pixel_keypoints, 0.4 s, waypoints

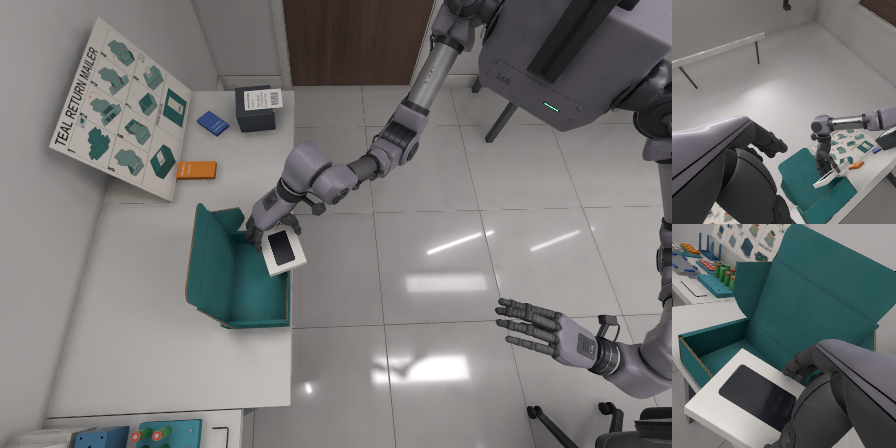R -139 33 804, 4 55 84, -93 33 -17, 84, tips 15 -1 125, 25 97 126, 5 98 126, -15 98 122, -38 92 108. L 337 182 647, -78 -6 63, 51 53 68, 96, tips 15 12 123, 25 -101 126, 5 -106 125, -16 -106 121, -40 -101 104. Base. Camera 1667, 3 -40 -91

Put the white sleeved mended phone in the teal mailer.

R416522472446555471408567479t503539497i499477501m500488500r500495501l500499500 L748662500t500500500i500496498m500500500r500500500l500500500 B500500500
